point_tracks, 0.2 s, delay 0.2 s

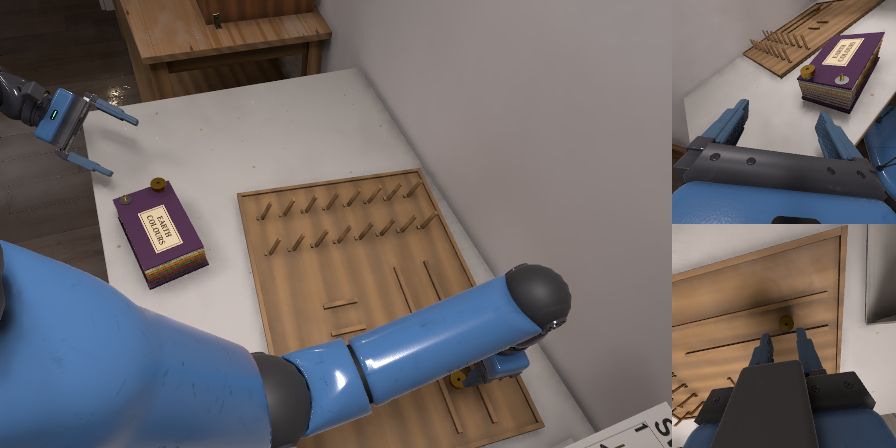R 198 212 721, -11 58 81, 23 81 -54, 35. L -398 -143 878, 86 42 28, -41 91 -9, 94. Base. Camera 758, 11 -57 -81
0: (498.0, 332.8, 0.624)
1: (460.3, 346.8, 0.736)
2: (474.4, 382.4, 0.706)
10: (49.7, 113.0, 0.845)
11: (103.1, 172.7, 0.873)
12: (131.3, 117.0, 0.883)
base: (0.000, 0.000, 0.000)

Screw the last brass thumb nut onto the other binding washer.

0: (497.4, 337.9, 0.628)
1: (459.8, 351.2, 0.740)
2: (474.8, 386.5, 0.710)
10: (49.9, 113.0, 0.845)
11: (103.2, 172.6, 0.873)
12: (131.4, 117.0, 0.883)
